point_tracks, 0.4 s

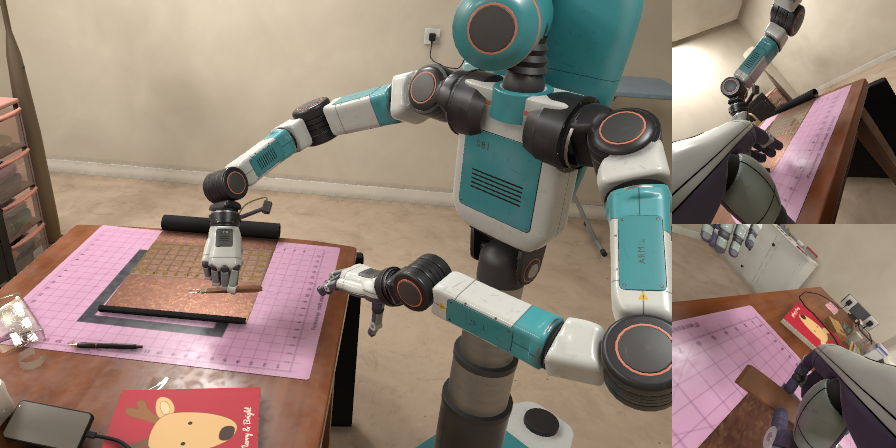R -214 140 1191, -4 89 44, 9 45 -89, 3, tips 17 30 105, 18 64 104, 7 32 73, -8 29 67, -17 31 59. L 32 157 1080, -26 72 64, 62 64 -46, 93, tips 15 9 122, 21 -103 119, 4 -105 123, -13 -106 119, -28 -102 98. Camera 1478, 4 -89 -45
0: (229.5, 239.3, 1.138)
1: (232.2, 287.4, 1.202)
2: (231.4, 293.5, 1.181)
3: (0.017, 0.030, 0.105)
4: (0.018, 0.064, 0.104)
5: (0.007, 0.032, 0.073)
6: (-0.008, 0.029, 0.067)
7: (-0.017, 0.031, 0.059)
10: (371.4, 263.9, 1.003)
11: (371.3, 328.7, 1.054)
12: (333.4, 286.0, 1.106)
13: (0.015, 0.009, 0.122)
14: (0.021, -0.103, 0.119)
15: (0.004, -0.105, 0.123)
16: (-0.013, -0.106, 0.119)
17: (-0.028, -0.102, 0.098)

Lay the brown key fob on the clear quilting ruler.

0: (220.6, 218.5, 1.217)
1: (224.0, 264.9, 1.279)
2: (222.7, 269.6, 1.261)
3: (0.018, 0.034, 0.102)
4: (0.018, 0.060, 0.103)
5: (0.007, 0.032, 0.074)
6: (-0.008, 0.029, 0.066)
7: (-0.017, 0.031, 0.060)
10: (371.5, 263.8, 1.003)
11: (371.4, 328.6, 1.054)
12: (333.5, 286.0, 1.106)
